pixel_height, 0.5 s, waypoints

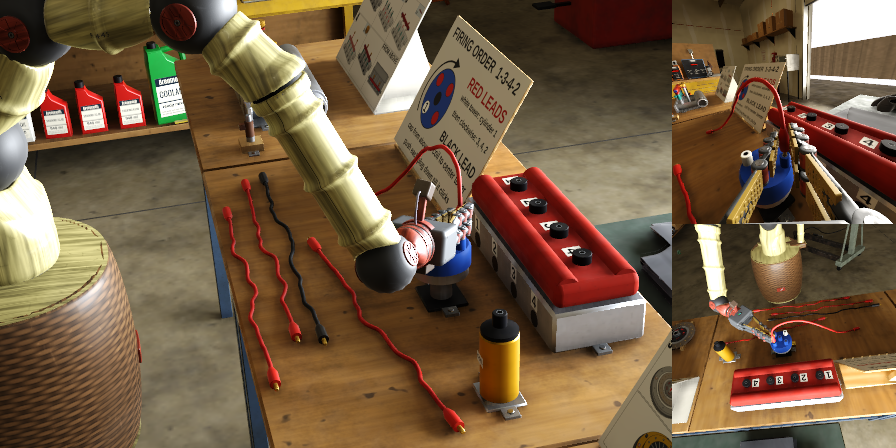R 139 785 1489, 42 24 87, 90 2 -44, 15. Camera 951, -3 47 88, 100 6 0

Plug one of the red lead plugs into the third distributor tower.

R455221158500500500485
